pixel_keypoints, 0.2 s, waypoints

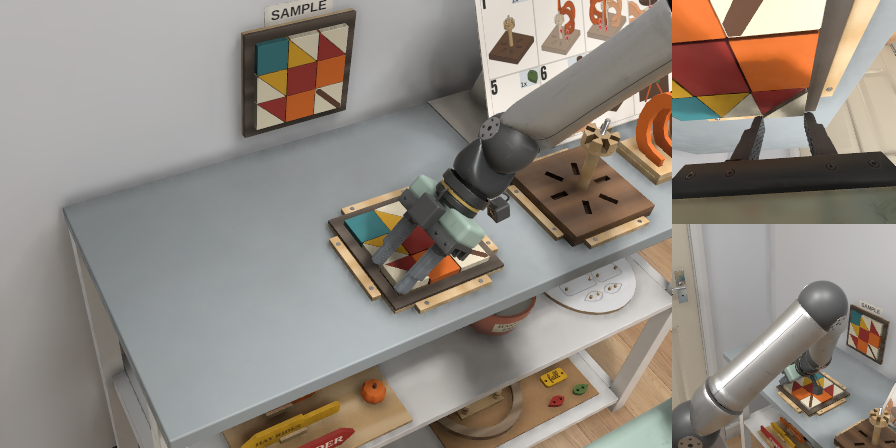R 76 61 1063, -62 73 27, 50 64 -58, 46. Camera 823, 8 -71 -70

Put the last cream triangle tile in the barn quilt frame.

R615470500544546498569592502
